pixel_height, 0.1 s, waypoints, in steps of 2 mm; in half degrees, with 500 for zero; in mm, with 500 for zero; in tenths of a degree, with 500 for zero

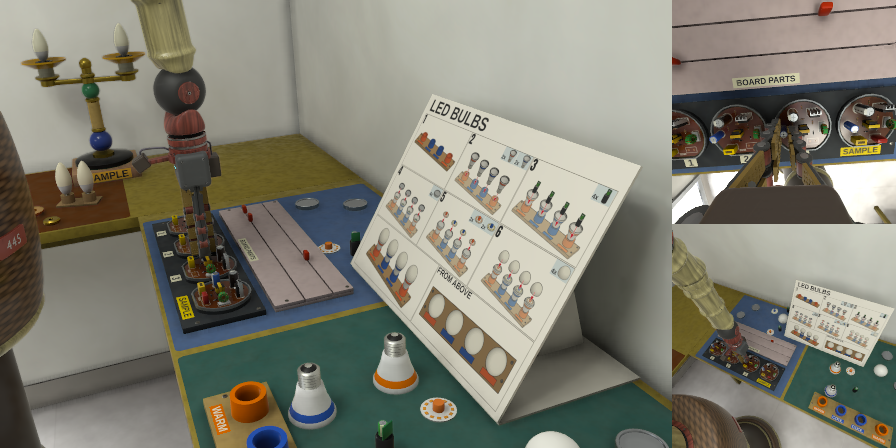R -263 459 1024, 0 100 0, 32 0 -95, 10. Base. Camera 1286, -2 39 92, 100 6 0

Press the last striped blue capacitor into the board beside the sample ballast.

R202244414500500499505 B500500500
